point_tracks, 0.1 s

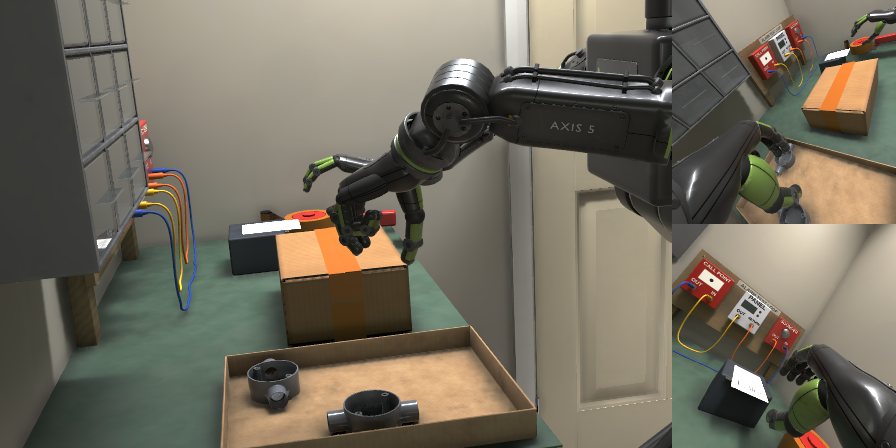R -31 -53 1571, -71 69 14, -71 -70 -12, 50, tips 15 15 124, 21 79 125, 4 79 125, -12 80 122, -27 82 109. L 55 27 910, 7 89 45, 82 21 -53, 48, tips 15 -15 124, 23 -78 125, 6 -78 125, -10 -40 66, -22 -39 60. Base. Camera 450, -8 -97 -24
0: (361.9, 154.9, 1.554)
1: (331.6, 208.9, 1.576)
2: (307.1, 184.6, 1.567)
3: (0.015, 0.015, 0.124)
4: (0.021, 0.079, 0.125)
5: (0.004, 0.079, 0.125)
6: (-0.012, 0.080, 0.122)
7: (-0.027, 0.082, 0.109)
10: (378.0, 149.9, 0.856)
11: (407.8, 252.3, 0.892)
12: (357.9, 239.4, 0.928)
13: (0.015, -0.015, 0.124)
14: (0.023, -0.078, 0.125)
15: (0.006, -0.078, 0.125)
16: (-0.010, -0.040, 0.066)
17: (-0.022, -0.039, 0.060)
base: (0.000, 0.000, 0.000)

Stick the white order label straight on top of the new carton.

0: (363.4, 158.9, 1.547)
1: (328.7, 210.8, 1.564)
2: (306.1, 185.1, 1.548)
5: (0.004, 0.080, 0.125)
6: (-0.013, 0.080, 0.122)
10: (378.2, 149.8, 0.856)
11: (408.3, 252.3, 0.892)
12: (357.8, 239.2, 0.928)
15: (0.006, -0.079, 0.126)
17: (-0.021, -0.039, 0.060)
